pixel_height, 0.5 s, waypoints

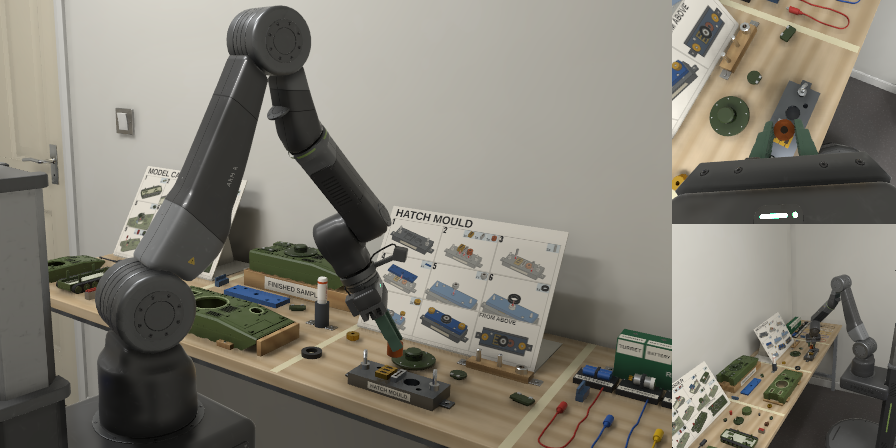R 122 494 1204, 50 87 -4, -9 0 -100, 29. Base. Camera 593, 1 22 97, 100 -2 0

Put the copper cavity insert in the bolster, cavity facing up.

R405357072499500500471 B500500500
